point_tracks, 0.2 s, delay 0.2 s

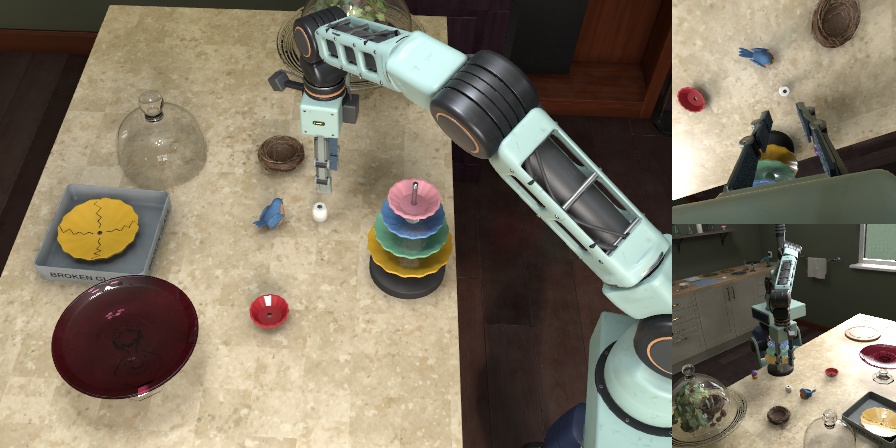R -14 -89 1394, 2 65 76, 20 -75 63, 44. Base. Camera 1143, 0 -64 -77
0: (324.8, 116.9, 1.303)
1: (322.6, 183.8, 1.374)
2: (330.4, 156.6, 1.415)
base: (0.000, 0.000, 0.000)

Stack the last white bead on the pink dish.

0: (316.1, 135.9, 1.349)
1: (317.3, 199.6, 1.420)
2: (318.1, 172.2, 1.461)
